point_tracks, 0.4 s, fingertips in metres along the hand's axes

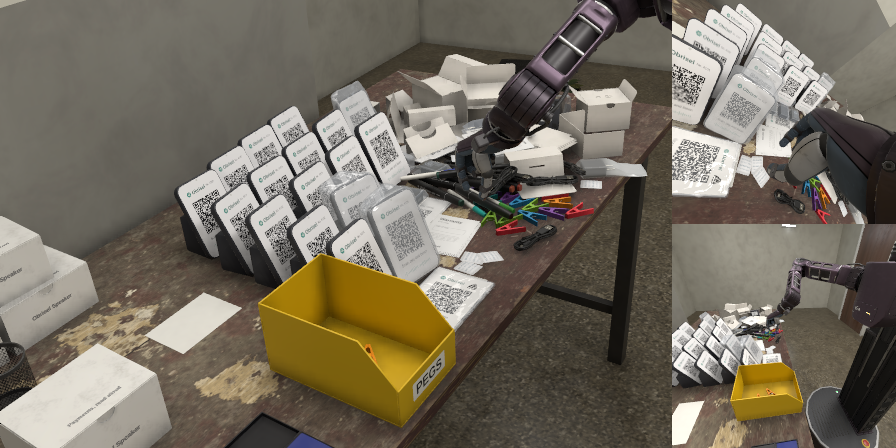R 222 -57 1230, 10 86 50, -51 -39 76, 16, tips 12 20 104, 13 59 106, 6 37 62, -8 34 55, -18 33 50. Camera 1521, -10 -86 -50
0: (472.9, 118.1, 1.169)
1: (480.6, 191.5, 1.216)
2: (466.1, 183.7, 1.243)
3 thumb: (0.012, 0.020, 0.104)
4 index: (0.013, 0.059, 0.106)
5 middle: (0.006, 0.037, 0.062)
6 ring: (-0.008, 0.034, 0.055)
7 little: (-0.018, 0.033, 0.050)

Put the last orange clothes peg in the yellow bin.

0: (510.5, 103.0, 1.239)
1: (514.4, 173.6, 1.285)
2: (504.7, 165.1, 1.315)
